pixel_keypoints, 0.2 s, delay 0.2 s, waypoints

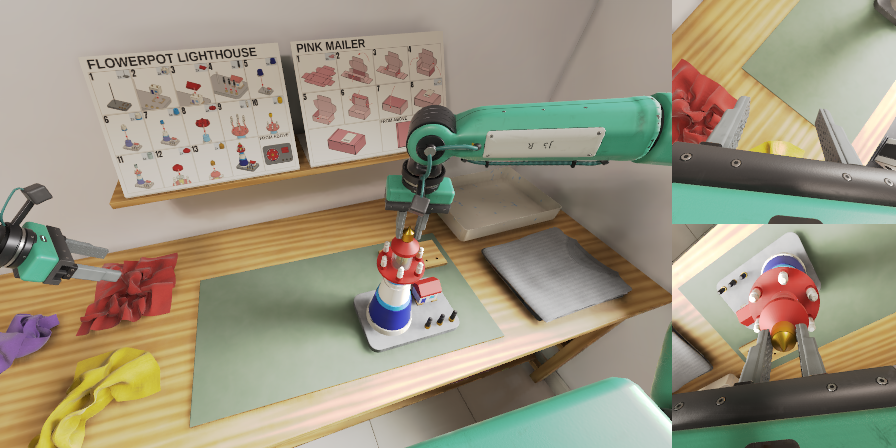R 145 16 592, 0 72 69, -100 -6 7, 25. L -444 76 569, 41 31 86, 70 49 -51, 68. Base. Head -15 44. Camera 1553, 0 -72 -69

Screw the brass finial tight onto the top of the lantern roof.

R583439500574515493568506508 L189535500 B501500500 E503500
